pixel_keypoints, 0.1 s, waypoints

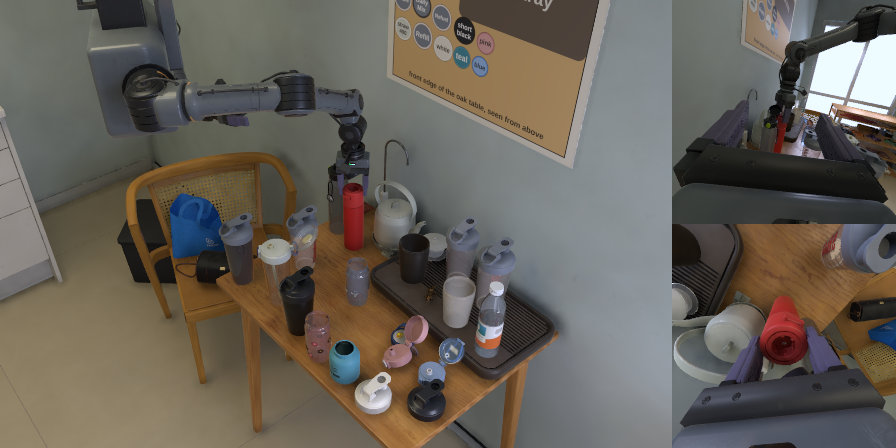R 51 -101 2052, 2 78 62, -99 -4 9, 60. L -251 -341 2147, 83 18 -54, -54 53 -65, 94. Base. Camera 1410, -2 -78 -62

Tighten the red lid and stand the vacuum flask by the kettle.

R516397502528447503505446502 L390330499407348500430324500 B500500500
